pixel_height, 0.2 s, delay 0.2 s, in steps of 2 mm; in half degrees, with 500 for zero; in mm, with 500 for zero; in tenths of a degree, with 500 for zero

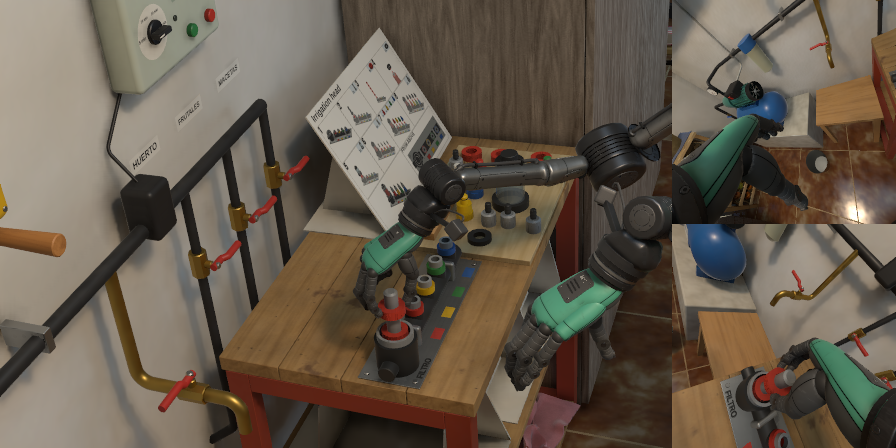R -31 1080 1429, -2 100 -1, -95 -2 -30, 35, tips 15 21 124, 24 71 125, 6 70 125, -10 43 56, -22 41 51. L 178 895 1040, 0 100 0, 99 0 15, 96, tips 15 12 123, 21 -106 124, 4 -106 125, -13 -107 122, -28 -104 102. Base. Camera 1970, -6 54 84, 99 11 0

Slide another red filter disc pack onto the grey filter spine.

R391318429500500500485t501514497i500493499m500493498r500500500l500500500 L560359537
